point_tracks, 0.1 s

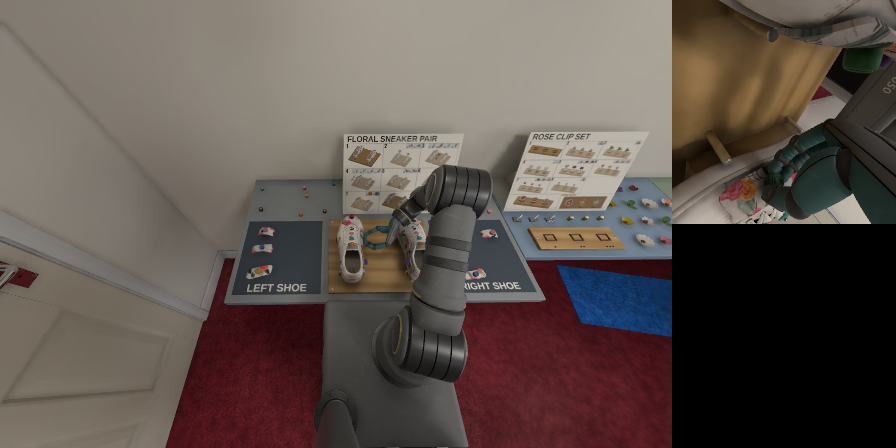R 103 49 747, -94 12 33, 6 98 -19, 10, tips 12 27 104, 20 49 105, 5 50 105. Base. Head 0 56. Camera 1535, 0 -56 -83
0: (403.1, 233.9, 0.708)
1: (365.4, 233.1, 0.750)
2: (366.2, 242.1, 0.744)
3: (0.012, 0.027, 0.104)
4: (0.020, 0.049, 0.105)
5: (0.005, 0.050, 0.105)
base: (0.000, 0.000, 0.000)
head: (0.000, 0.978)

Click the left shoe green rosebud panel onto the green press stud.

0: (405.1, 233.8, 0.705)
1: (367.2, 234.5, 0.746)
2: (367.7, 240.4, 0.742)
3: (0.012, 0.027, 0.103)
4: (0.019, 0.049, 0.105)
5: (0.005, 0.049, 0.105)
